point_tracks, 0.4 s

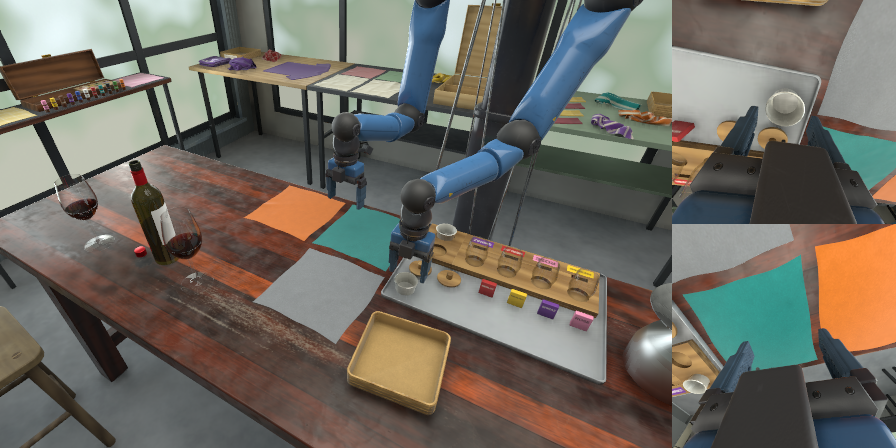R 29 -76 1122, 1 81 59, -80 -34 49, 94. L 184 119 952, 2 81 59, -86 -29 42, 71. Base. Camera 724, -1 -81 -59
0: (344.9, 161.3, 1.052)
1: (360.8, 203.7, 1.094)
2: (329.6, 191.9, 1.150)
10: (412.2, 232.5, 0.881)
11: (390.9, 263.9, 0.971)
12: (424.7, 276.0, 0.933)
base: (0.000, 0.000, 0.000)

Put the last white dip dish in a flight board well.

0: (345.0, 161.2, 1.052)
1: (360.8, 203.6, 1.094)
2: (329.7, 191.8, 1.150)
10: (410.1, 243.7, 0.896)
11: (389.0, 273.8, 0.986)
12: (422.2, 286.2, 0.948)
